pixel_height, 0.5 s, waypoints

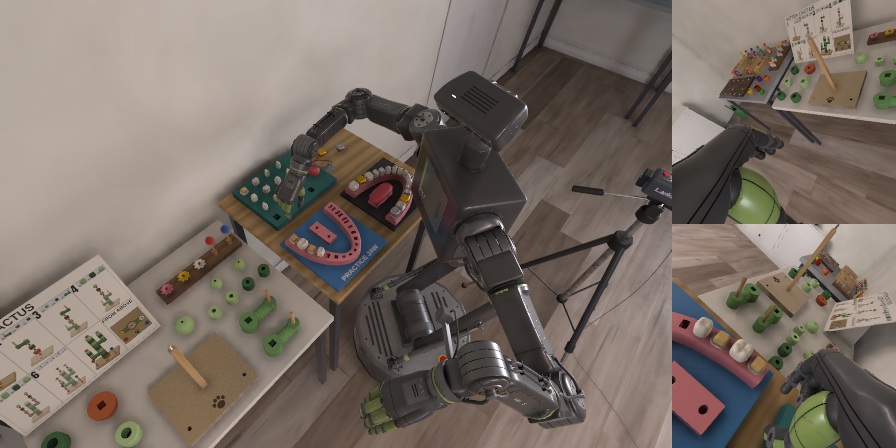R -127 1028 837, 0 100 -1, -54 -1 -84, 23, tips 16 20 124, 15 74 125, 6 43 74, -10 40 66, -21 39 59. L 122 797 186, 0 100 0, 98 0 18, 96, tips 15 12 123, 21 -106 124, 4 -106 125, -13 -107 122, -28 -104 102. Base. Camera 1124, 1 80 61, 100 -1 0

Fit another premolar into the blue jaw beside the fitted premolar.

R275188079500519500499t500500500i500499500m500500500r500500499l500500500 L395401327500500500500 B500500500
